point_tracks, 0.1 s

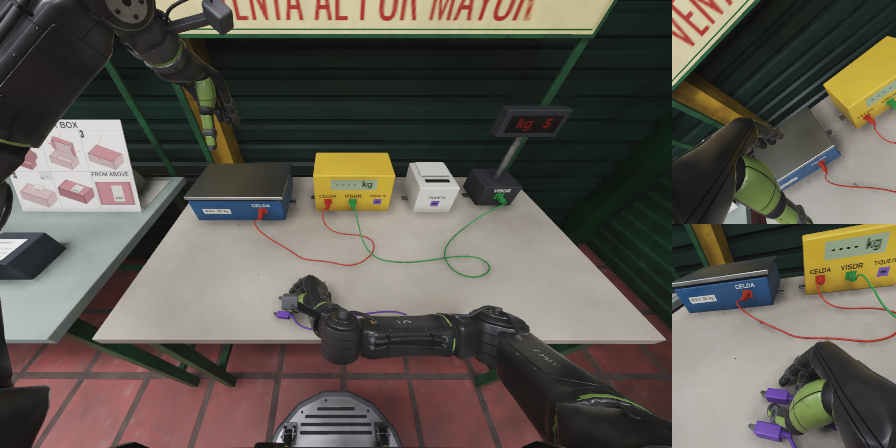R -114 185 560, -69 40 61, 21 -69 69, 13, tips 16 27 125, 16 67 126, 6 43 74, -10 41 66, -21 39 59. L -222 -186 441, 0 70 71, 0 71 -70, 96, tips 15 12 123, 21 -106 124, 4 -106 125, -13 -107 122, -28 -104 102. Base. Camera 1343, 0 -70 -71
0: (320.7, 286.2, 0.487)
1: (287.2, 303.4, 0.549)
2: (291.8, 291.2, 0.571)
3: (0.016, 0.027, 0.125)
4: (0.016, 0.067, 0.126)
5: (0.006, 0.043, 0.074)
6: (-0.010, 0.041, 0.066)
7: (-0.021, 0.039, 0.059)
10: (195.2, 52.9, 0.356)
11: (210.8, 142.2, 0.400)
12: (231.7, 117.5, 0.482)
13: (0.015, 0.012, 0.123)
14: (0.021, -0.106, 0.124)
15: (0.004, -0.106, 0.125)
16: (-0.013, -0.107, 0.122)
17: (-0.028, -0.104, 0.102)
base: (0.000, 0.000, 0.000)

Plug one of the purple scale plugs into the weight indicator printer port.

0: (320.5, 285.3, 0.485)
1: (287.7, 301.4, 0.549)
2: (291.2, 292.1, 0.567)
3: (0.015, 0.033, 0.125)
4: (0.015, 0.062, 0.125)
10: (195.1, 53.0, 0.356)
11: (210.7, 142.2, 0.401)
12: (231.7, 117.6, 0.482)
